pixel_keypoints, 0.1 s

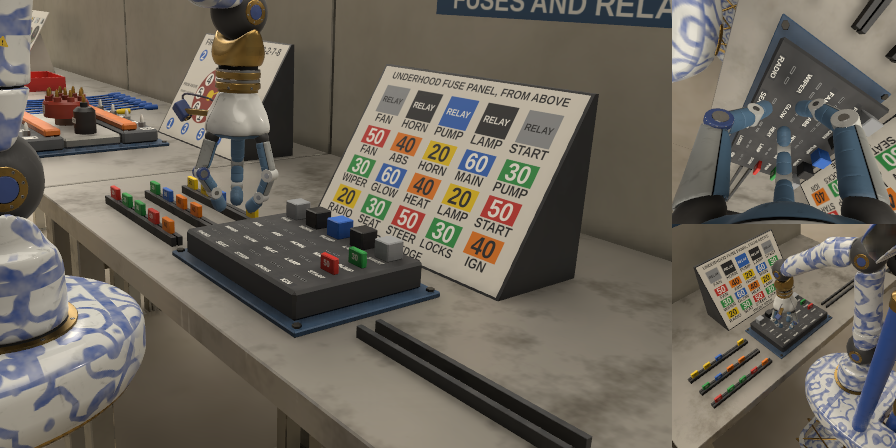R -138 -35 1041, -5 96 27, 81 -12 58, 31, tips 0 -24 147, 20 12 147, -20 12 147. Base. Camera 1258, 3 -96 -29

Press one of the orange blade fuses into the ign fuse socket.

R378326530364453532393449529t500500500i500500500m500500500
